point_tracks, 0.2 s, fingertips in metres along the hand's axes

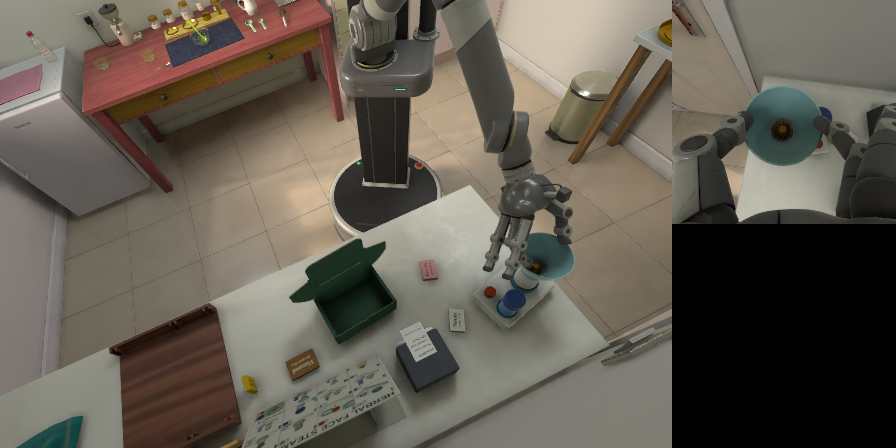R 467 54 760, 43 87 23, -87 47 -13, 80, tips 0 -53 176, 30 123 158, 0 50 178, -30 125 157. Base. Camera 951, -15 -52 -84
0: (527.1, 199.4, 0.733)
1: (561.0, 236.4, 0.767)
2: (525.4, 257.7, 0.753)
3 thumb: (0.000, -0.053, 0.176)
4 index: (0.030, 0.123, 0.158)
5 middle: (0.000, 0.050, 0.178)
6 ring: (-0.030, 0.125, 0.157)
base: (0.000, 0.000, 0.000)

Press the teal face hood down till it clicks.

0: (525.1, 202.6, 0.743)
1: (558.5, 238.8, 0.777)
2: (523.1, 260.0, 0.764)
3 thumb: (0.000, -0.054, 0.176)
4 index: (0.030, 0.125, 0.157)
5 middle: (0.000, 0.051, 0.178)
